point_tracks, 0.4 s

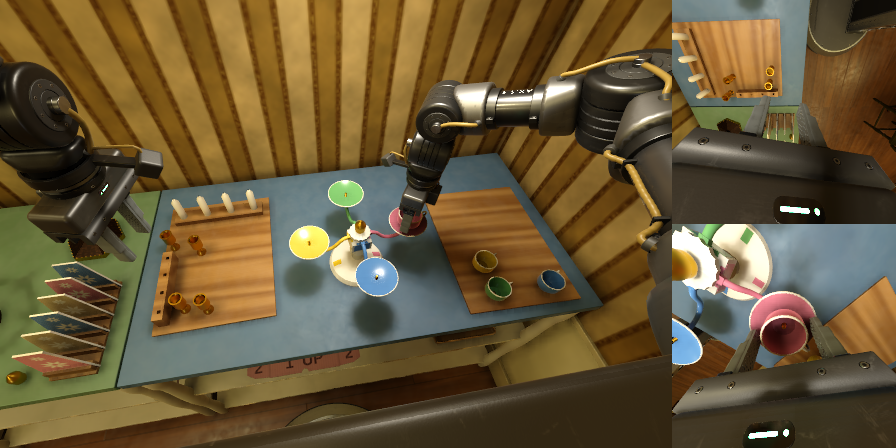R 180 -19 756, 0 59 80, 44 -72 54, 70. L -288 22 442, 0 60 80, -8 80 -59, 38. Base. Camera 1531, 0 -60 -80
0: (420.1, 180.1, 0.660)
1: (403.1, 228.5, 0.732)
2: (414.7, 202.3, 0.780)
10: (75.0, 178.4, 0.345)
11: (121.7, 256.3, 0.424)
12: (141.0, 222.2, 0.459)
base: (0.000, 0.000, 0.000)

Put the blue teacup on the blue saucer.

0: (435.8, 166.9, 0.622)
1: (410.5, 216.4, 0.699)
2: (433.0, 194.9, 0.737)
